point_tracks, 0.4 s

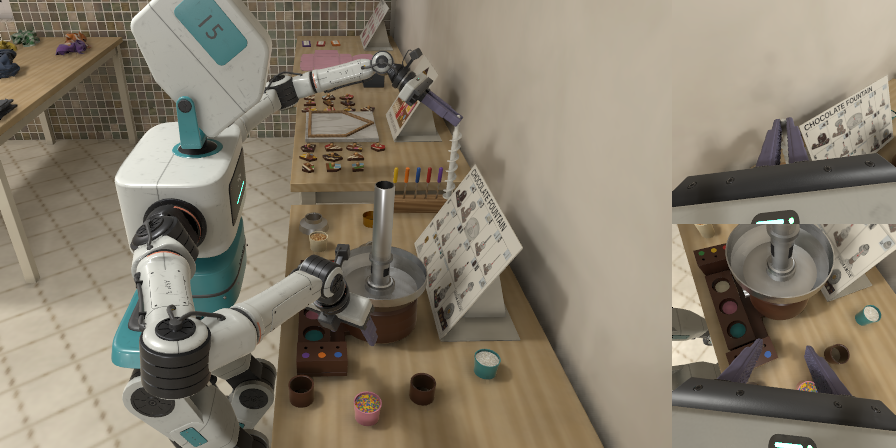R 35 223 1144, 24 52 82, 87 25 -41, 78. L 334 -290 1533, 78 62 -5, -42 47 -78, 11. Base. Camera 910, 0 -86 -51
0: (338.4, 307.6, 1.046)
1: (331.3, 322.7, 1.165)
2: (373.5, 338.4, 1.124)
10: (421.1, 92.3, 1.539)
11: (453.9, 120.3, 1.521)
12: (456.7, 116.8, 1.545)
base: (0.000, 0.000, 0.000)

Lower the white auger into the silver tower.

0: (338.4, 307.8, 1.046)
1: (331.3, 322.9, 1.165)
2: (373.5, 338.6, 1.124)
10: (411.1, 73.2, 1.467)
11: (443.8, 103.1, 1.442)
12: (446.9, 101.0, 1.457)
